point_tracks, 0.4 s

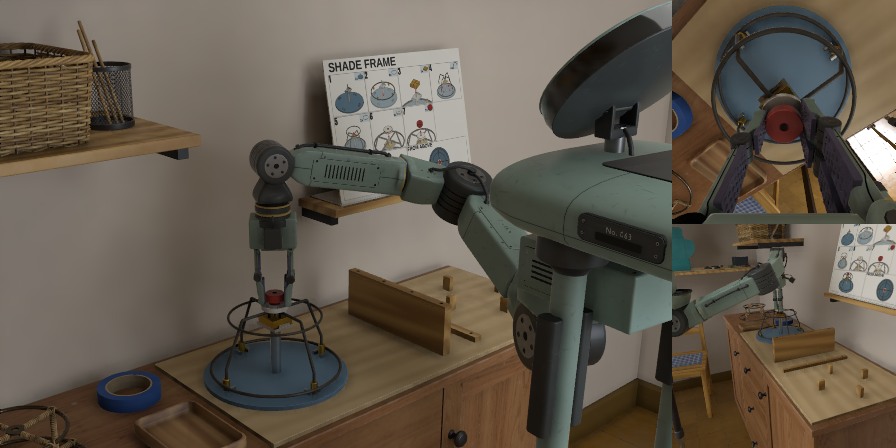R -112 126 1586, 0 96 29, 100 -2 5, 33. Camera 761, 1 -96 -29
0: (272.2, 229.5, 1.551)
1: (259.0, 292.5, 1.585)
2: (288.4, 292.0, 1.587)

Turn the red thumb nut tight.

0: (272.6, 229.8, 1.549)
1: (269.9, 291.0, 1.592)
2: (277.3, 293.9, 1.578)
